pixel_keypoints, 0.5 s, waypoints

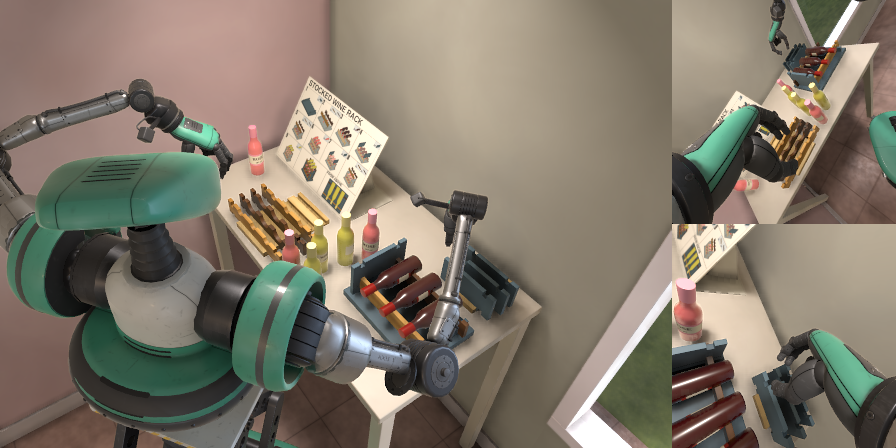R 273 26 1266, -2 71 71, 25 -68 69, 31, tips 15 24 124, 24 70 125, 6 71 125, -10 40 66, -21 39 60. L -292 -119 1204, -1 70 71, -100 5 -7, 41, tips 15 -19 124, 24 -75 125, 6 -75 125, -10 -40 66, -22 -39 59. Base. Camera 1093, 1 -71 -70

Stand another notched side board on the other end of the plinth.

R666486530647547532662529525t500500500i500501500m500500500r500500500l500500500 L363356500361422500385420500t500500500i500499500m500500500r500500500l500500500 B500500500
